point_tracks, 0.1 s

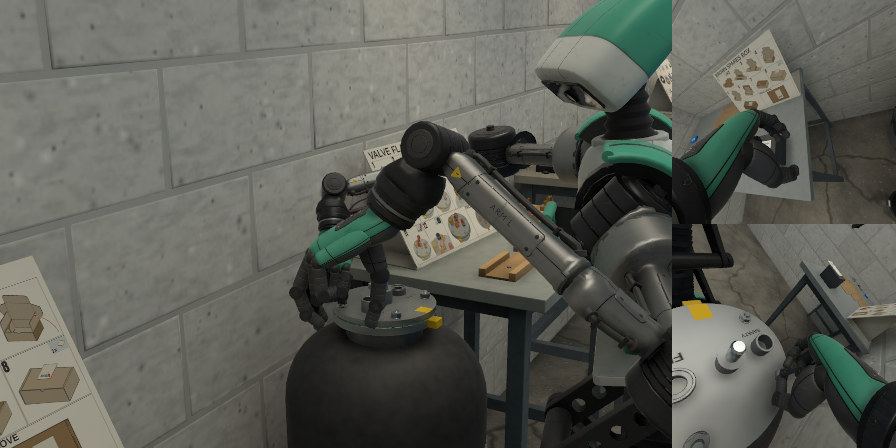R 12 148 1514, 4 97 26, -6 26 -96, 10, tips 17 29 107, 18 63 109, 6 45 63, -10 42 56, -22 42 51. L 10 105 908, 3 96 26, 98 1 -18, 44, tips 15 -17 125, 24 -76 125, 6 -77 125, -10 -40 66, -22 -39 60. Base. Camera 567, -3 -97 -26
0: (338.9, 240.3, 1.483)
1: (341.5, 297.8, 1.529)
2: (340.7, 303.3, 1.500)
3: (0.017, 0.029, 0.107)
4: (0.018, 0.063, 0.109)
5: (0.006, 0.045, 0.063)
6: (-0.010, 0.042, 0.056)
7: (-0.022, 0.042, 0.051)
10: (340.8, 213.5, 0.877)
11: (371.9, 315.6, 0.903)
12: (316.7, 313.8, 0.914)
13: (0.015, -0.017, 0.125)
14: (0.024, -0.076, 0.125)
15: (0.006, -0.077, 0.125)
16: (-0.010, -0.040, 0.066)
17: (-0.022, -0.039, 0.060)
base: (0.000, 0.000, 0.000)

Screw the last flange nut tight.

0: (339.0, 239.2, 1.481)
1: (337.5, 296.7, 1.527)
2: (344.7, 302.2, 1.498)
3: (0.017, 0.027, 0.106)
4: (0.017, 0.067, 0.108)
5: (0.006, 0.044, 0.069)
6: (-0.010, 0.041, 0.060)
7: (-0.022, 0.041, 0.054)
10: (340.3, 213.8, 0.877)
11: (371.5, 316.0, 0.903)
12: (316.4, 314.1, 0.914)
16: (-0.010, -0.040, 0.067)
17: (-0.021, -0.040, 0.059)
